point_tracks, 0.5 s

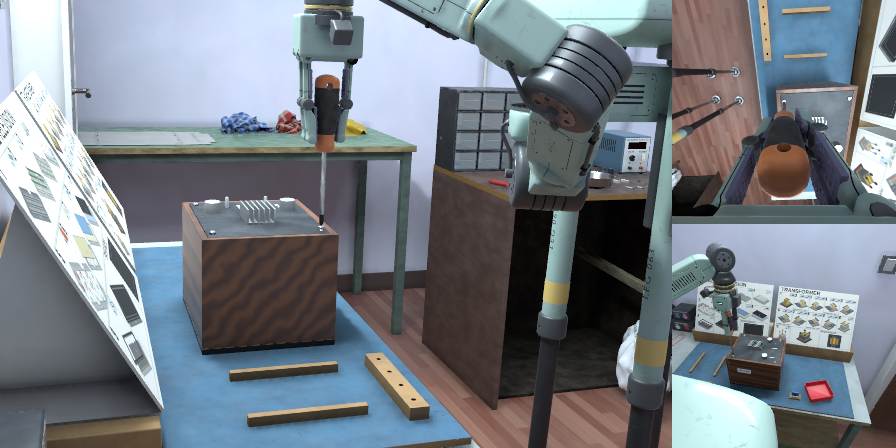R -15 -128 1083, -4 97 23, -97 2 -24, 29. Base. Camera 441, 4 -97 -24
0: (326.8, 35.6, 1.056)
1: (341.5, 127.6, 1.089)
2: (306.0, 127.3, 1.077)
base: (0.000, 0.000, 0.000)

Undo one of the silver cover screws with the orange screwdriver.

0: (328.1, 35.5, 1.054)
1: (329.9, 128.2, 1.076)
2: (319.6, 126.5, 1.089)
